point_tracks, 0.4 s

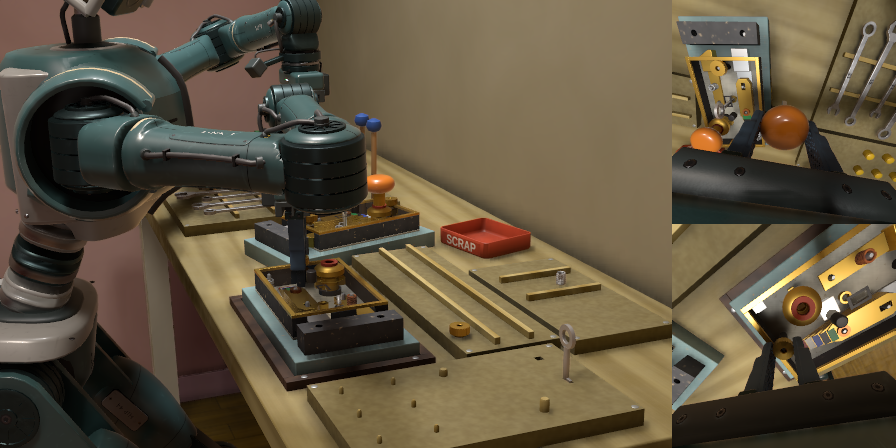R -51 46 1331, 4 96 26, -3 26 -96, 23. L -55 -139 1634, 3 96 28, -32 -25 91, 51. Base. Camera 460, -3 -96 -27
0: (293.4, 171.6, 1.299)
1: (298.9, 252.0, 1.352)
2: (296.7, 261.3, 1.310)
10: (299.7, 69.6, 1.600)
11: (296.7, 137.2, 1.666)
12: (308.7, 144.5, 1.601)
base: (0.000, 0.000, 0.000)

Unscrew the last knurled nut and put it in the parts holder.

0: (295.0, 171.4, 1.300)
1: (290.3, 254.4, 1.342)
2: (307.5, 258.4, 1.322)
10: (300.0, 69.5, 1.601)
11: (297.7, 137.5, 1.662)
12: (308.0, 143.8, 1.606)
